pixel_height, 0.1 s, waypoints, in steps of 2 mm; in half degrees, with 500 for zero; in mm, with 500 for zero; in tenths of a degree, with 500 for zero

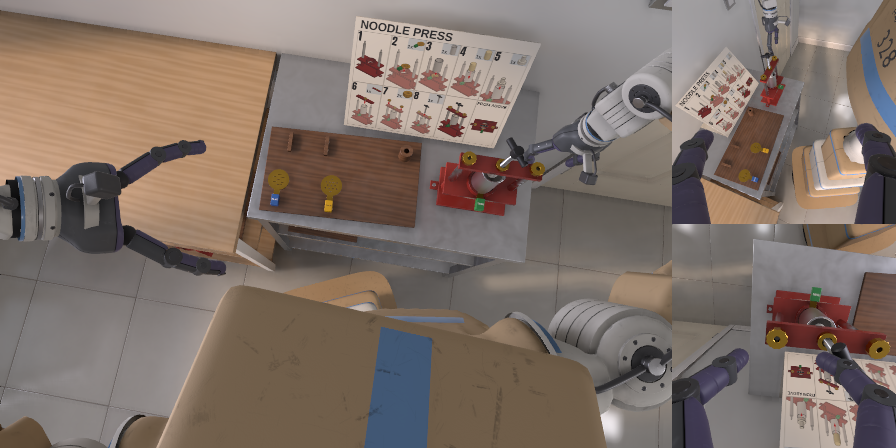R 428 831 293, -1 100 1, -100 -1 10, 62, tips 0 -41 146, 0 38 147. L -157 493 118, 75 64 17, 21 1 -98, 126, tips 0 75 146, 0 -74 147. Base. Camera 1921, 0 98 19, 100 0 0

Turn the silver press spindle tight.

R540164545500498500499t500500500i500499500 L202205714500500500500 B500500500
